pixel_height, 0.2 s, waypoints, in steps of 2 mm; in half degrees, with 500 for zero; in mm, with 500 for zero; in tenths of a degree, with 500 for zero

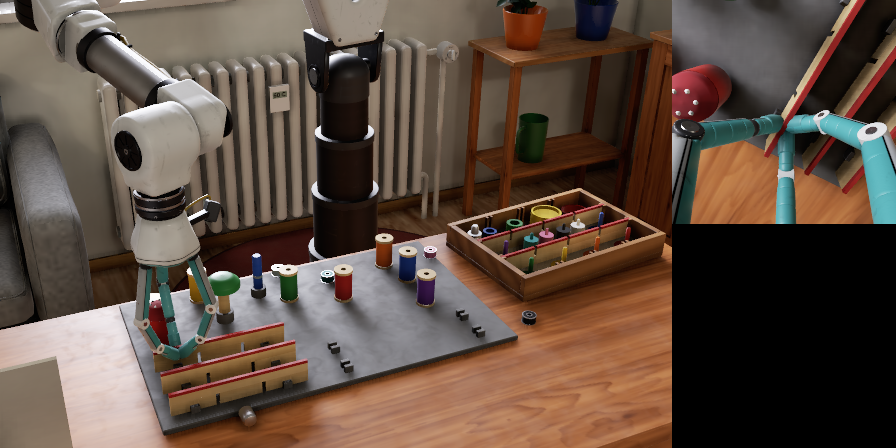R -211 655 901, 0 100 0, 38 0 -92, 0, tips 0 -6 198, 4 4 198, -3 4 198. Base. Camera 1534, 0 46 89, 100 1 0

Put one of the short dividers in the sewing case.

R176332452500498500552t500531485i465478478m536477477 B500500500
